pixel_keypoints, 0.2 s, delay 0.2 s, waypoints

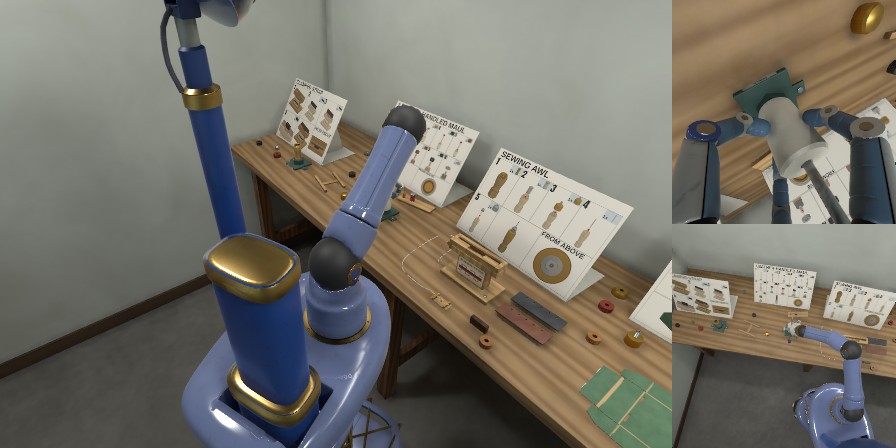R 172 -93 1435, 14 45 88, 24 -88 41, 45, tips 0 -25 134, 32 13 140, -31 12 139. Base. Camera 1659, -3 -80 -60

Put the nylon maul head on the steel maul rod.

R545433500544478496549444505t500480512i509511508m490511508
